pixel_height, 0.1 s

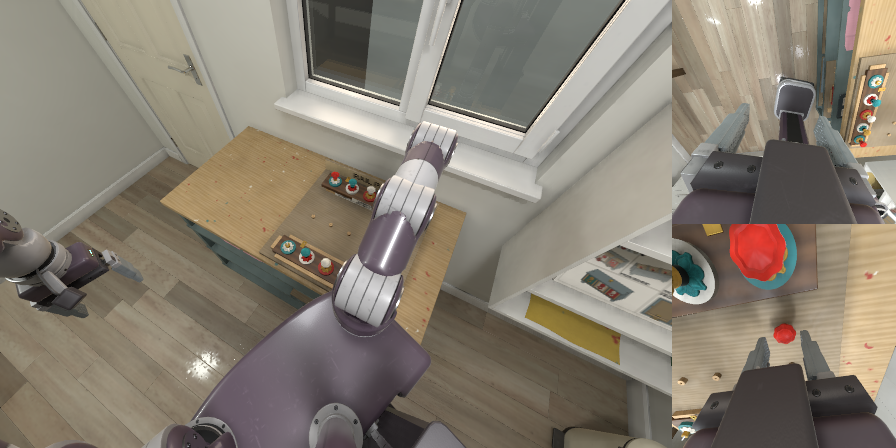R 243 832 511, -1 100 0, 87 1 -49, 46. L -452 495 157, 0 100 0, 73 0 68, 94. Base. Head -43 57. Camera 908, 0 84 54, 100 0 0

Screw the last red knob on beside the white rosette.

R397230057 L107291412
